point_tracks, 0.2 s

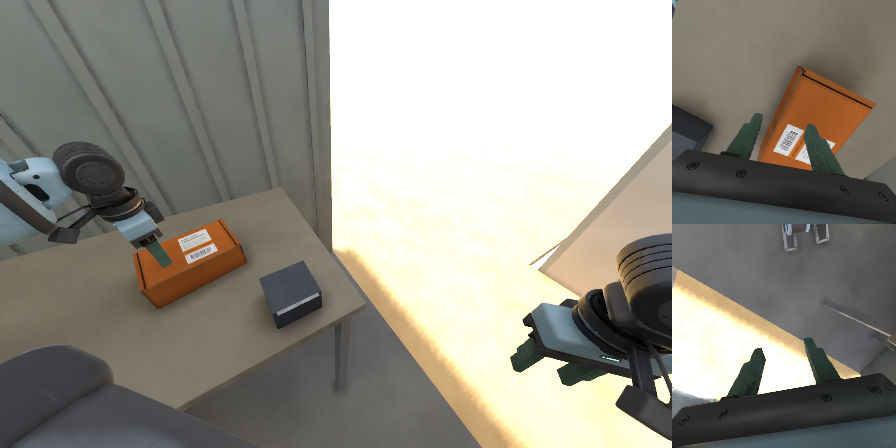R 305 213 330, 0 77 64, -96 -18 21, 52. L -394 66 497, -1 74 67, -79 -42 45, 56. Base. Camera 535, 0 -77 -64
0: (605.5, 330.2, 0.252)
1: (571.1, 375.3, 0.322)
2: (514.6, 360.2, 0.337)
10: (123.7, 210.5, 0.416)
11: (150.2, 244.6, 0.514)
12: (164.8, 261.1, 0.480)
base: (0.000, 0.000, 0.000)

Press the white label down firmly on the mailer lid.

0: (605.4, 330.2, 0.252)
1: (579.4, 377.5, 0.320)
2: (507.1, 358.1, 0.339)
10: (88.6, 217.4, 0.371)
11: (120.9, 254.4, 0.467)
12: (142.9, 273.4, 0.432)
